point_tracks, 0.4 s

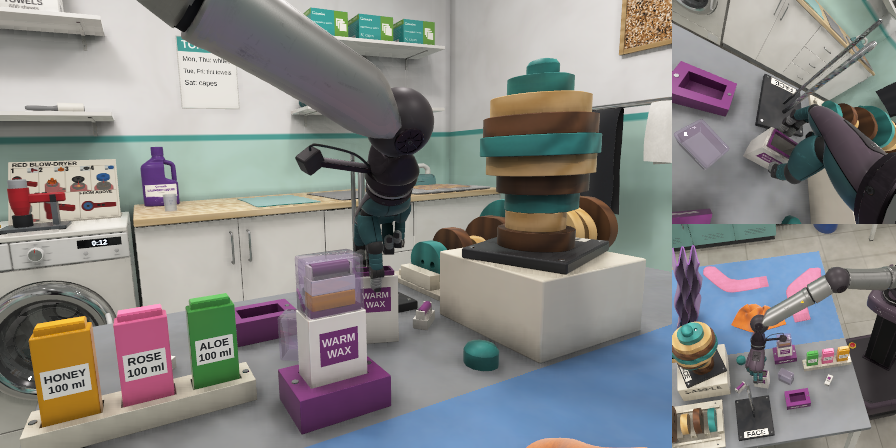R 52 74 619, 3 99 16, -10 -15 98, 52, tips 15 14 124, 24 80 125, 6 81 125, -10 40 66, -22 39 59. Camera 270, -4 -99 -16
0: (368.9, 191.4, 0.600)
1: (375.3, 280.9, 0.584)
2: (366.5, 267.5, 0.654)
3: (0.015, 0.014, 0.124)
4: (0.024, 0.080, 0.125)
5: (0.006, 0.081, 0.125)
6: (-0.010, 0.040, 0.066)
7: (-0.022, 0.039, 0.059)

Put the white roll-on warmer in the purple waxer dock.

0: (369.5, 194.9, 0.601)
1: (375.2, 283.0, 0.591)
2: (367.8, 271.6, 0.649)
3: (0.015, 0.022, 0.124)
4: (0.024, 0.072, 0.125)
5: (0.006, 0.073, 0.125)
6: (-0.011, 0.040, 0.066)
7: (-0.021, 0.039, 0.059)
